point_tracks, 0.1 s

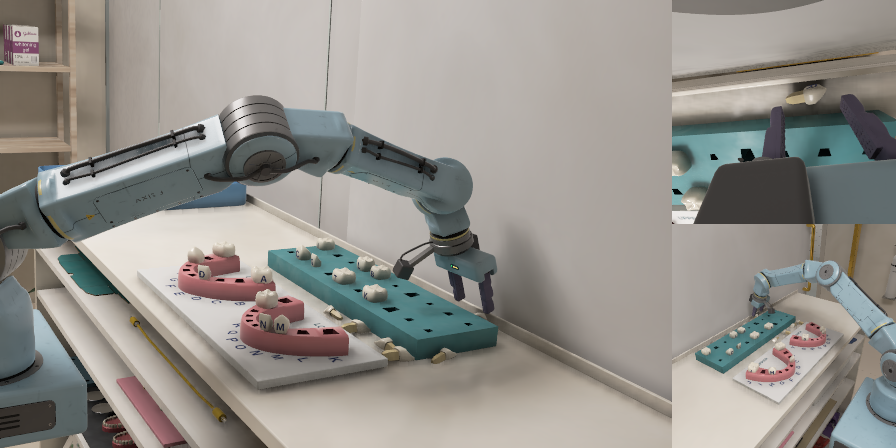R 206 114 1400, 22 88 41, 56 23 -79, 56. Base. Camera 471, 6 -97 -23
0: (447.6, 228.1, 1.351)
1: (444.5, 285.7, 1.431)
2: (476.1, 299.2, 1.370)
base: (0.000, 0.000, 0.000)

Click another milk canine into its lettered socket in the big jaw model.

0: (447.8, 232.1, 1.354)
1: (444.8, 289.4, 1.434)
2: (476.3, 303.1, 1.373)
